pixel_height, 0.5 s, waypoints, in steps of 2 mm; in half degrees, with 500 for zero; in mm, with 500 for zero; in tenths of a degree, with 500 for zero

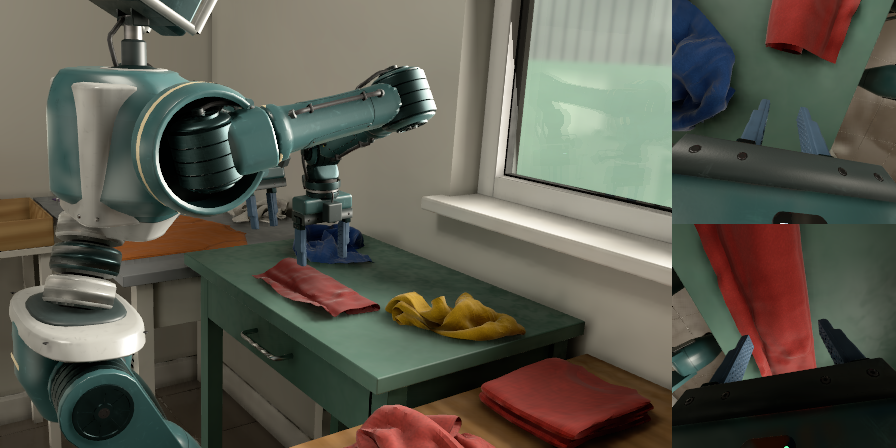R -10 393 1338, 4 100 3, 83 -5 56, 84. L -143 378 1526, 16 98 -14, -82 5 -58, 36. Base. Camera 1291, 1 24 97, 100 -4 0

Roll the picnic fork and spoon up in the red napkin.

R323255445497500504500 L264220456492501501500 B500500500
